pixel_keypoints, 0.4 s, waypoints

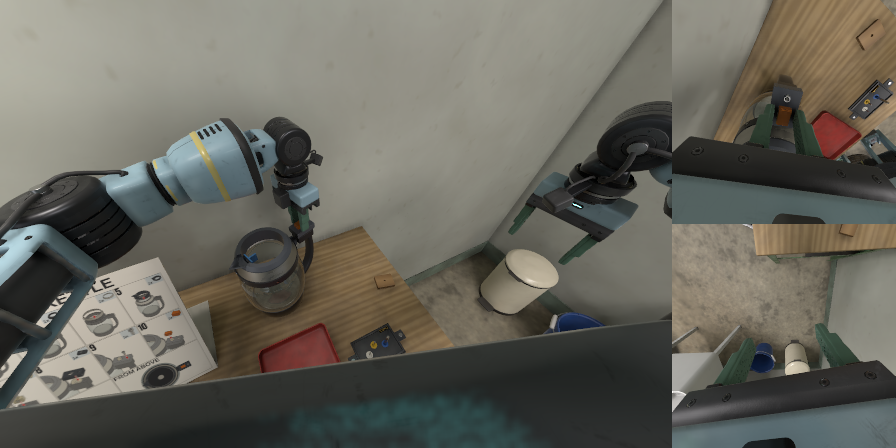R 389 34 443, 1 69 72, -59 -58 57, 80. L -90 -5 573, 0 70 71, 70 51 -51, 26. Base. Camera 642, 0 -70 -72

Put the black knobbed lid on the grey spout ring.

R749451501 L455427478469498477455482485 B500500500
